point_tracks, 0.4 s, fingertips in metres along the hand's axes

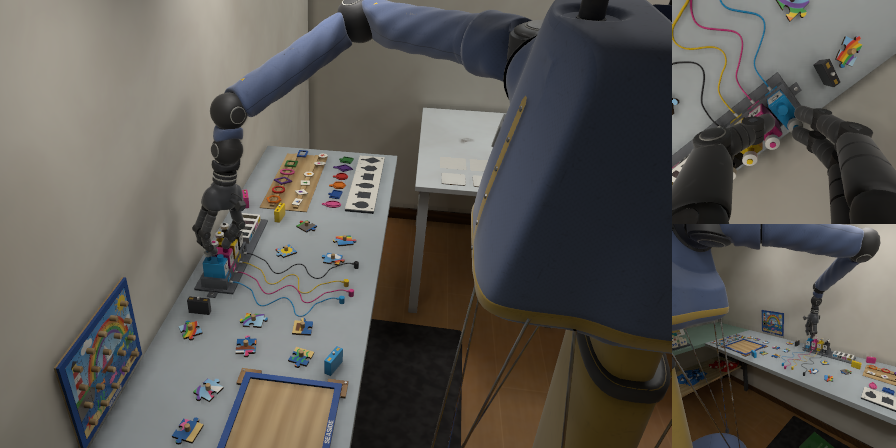R -310 51 1626, -16 89 42, -73 18 -66, 24, tips 0 -24 177, 15 23 178, -15 22 178. Base. Camera 1842, 1 -85 -53
0: (221.4, 201.3, 1.575)
1: (224.7, 240.8, 1.640)
2: (210.4, 244.1, 1.611)
3 thumb: (0.000, -0.024, 0.177)
4 index: (0.015, 0.023, 0.178)
5 middle: (-0.015, 0.022, 0.178)
base: (0.000, 0.000, 0.000)

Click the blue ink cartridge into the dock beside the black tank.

0: (222.1, 200.1, 1.570)
1: (226.9, 239.4, 1.638)
2: (209.5, 243.4, 1.603)
3 thumb: (0.000, -0.032, 0.177)
4 index: (0.015, 0.030, 0.178)
5 middle: (-0.015, 0.030, 0.178)
